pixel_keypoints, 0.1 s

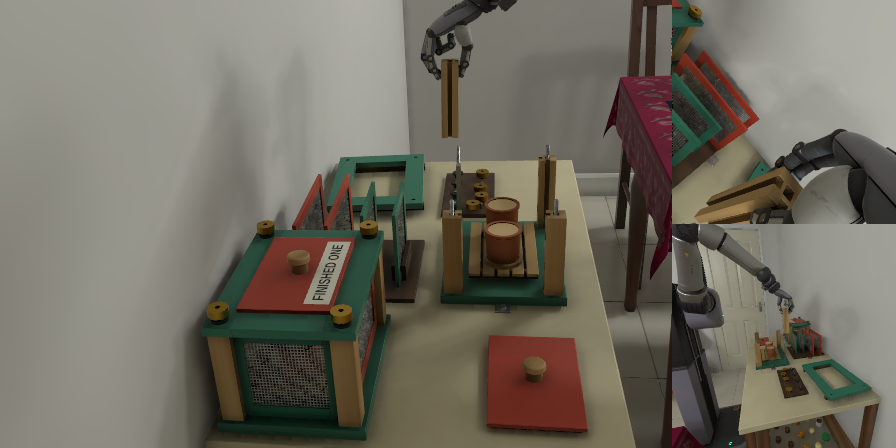R 186 -253 1292, 9 89 44, -98 1 18, 22, tips 12 20 104, 20 54 105, 5 55 105, -8 35 47. Base. Camera 661, -9 -89 -44

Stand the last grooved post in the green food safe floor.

R619167500629276501612277499t502513497i499493498m500495498r500500500 B500500500
